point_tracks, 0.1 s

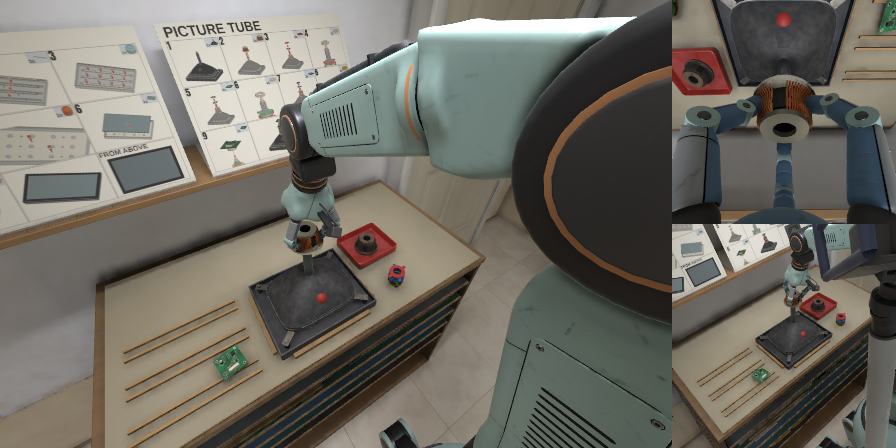R -63 18 580, -13 60 79, -99 -6 -11, 47, tips 0 -31 146, 27 16 146, -28 16 146. Base. Camera 662, 0 -74 -67
0: (307.6, 192.6, 0.485)
1: (320.8, 232.6, 0.584)
2: (288.8, 230.8, 0.576)
3: (0.000, -0.031, 0.146)
4: (0.027, 0.016, 0.146)
5: (-0.028, 0.016, 0.146)
base: (0.000, 0.000, 0.000)

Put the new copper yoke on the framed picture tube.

0: (308.2, 199.0, 0.494)
1: (317.7, 237.1, 0.592)
2: (293.0, 235.7, 0.586)
3: (0.000, -0.015, 0.140)
4: (0.008, 0.006, 0.137)
5: (-0.007, 0.004, 0.138)
